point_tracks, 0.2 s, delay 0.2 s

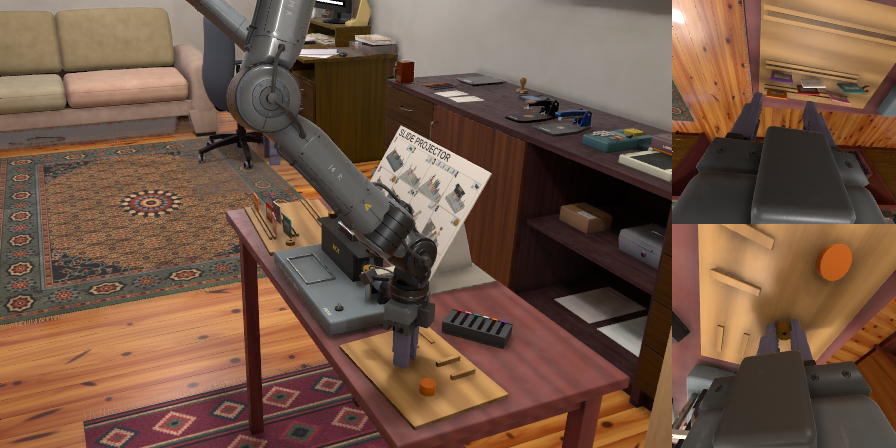R 125 239 1228, -1 92 39, -50 33 -80, 21. L -173 -181 1834, -1 92 39, 29 37 -88, 59. Base. Camera 718, 1 -92 -39
0: (407.1, 296.5, 1.181)
1: (408.4, 349.5, 1.244)
2: (399.2, 360.5, 1.211)
10: (269.9, 112.2, 1.787)
11: (274.2, 160.2, 1.799)
12: (268.2, 151.8, 1.869)
base: (0.000, 0.000, 0.000)

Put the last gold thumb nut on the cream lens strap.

0: (407.7, 284.7, 1.175)
1: (406.6, 341.2, 1.229)
2: (402.2, 346.6, 1.213)
